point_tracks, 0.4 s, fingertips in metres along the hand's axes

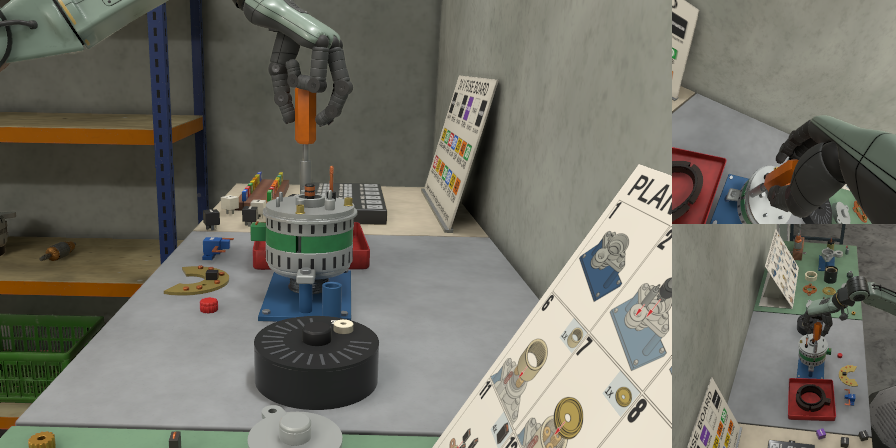R -40 -158 894, -2 97 24, 94 10 -32, 34, tips 19 30 149, 31 83 150, 8 83 150, -13 48 79. Base. Camera 323, 2 -97 -25
0: (307.3, 21.4, 0.865)
1: (288.8, 109.9, 0.903)
2: (324.5, 111.6, 0.885)
3 thumb: (0.019, 0.030, 0.149)
4 index: (0.031, 0.083, 0.150)
5 middle: (0.008, 0.083, 0.150)
6 ring: (-0.013, 0.048, 0.079)
base: (0.000, 0.000, 0.000)

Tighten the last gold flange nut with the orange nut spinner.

0: (307.4, 21.4, 0.865)
1: (287.8, 110.6, 0.888)
2: (325.5, 110.6, 0.902)
3 thumb: (0.020, 0.029, 0.149)
6 ring: (-0.013, 0.049, 0.079)
